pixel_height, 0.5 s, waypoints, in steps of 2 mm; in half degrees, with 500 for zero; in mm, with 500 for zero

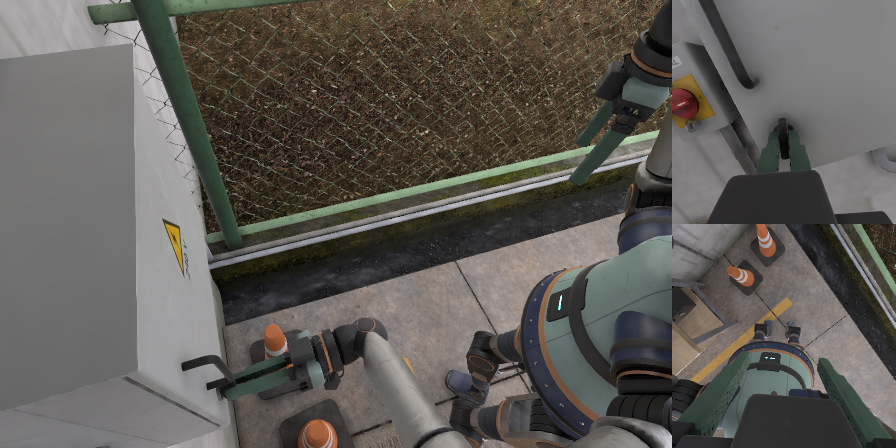R 382 373 393, 0 100 0, 46 0 89, 80. L -138 618 116, -94 5 -34, -31 28 91, 10. Camera 1808, 3 82 57, 100 -4 0

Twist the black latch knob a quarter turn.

R581156717 L251377596529488512490
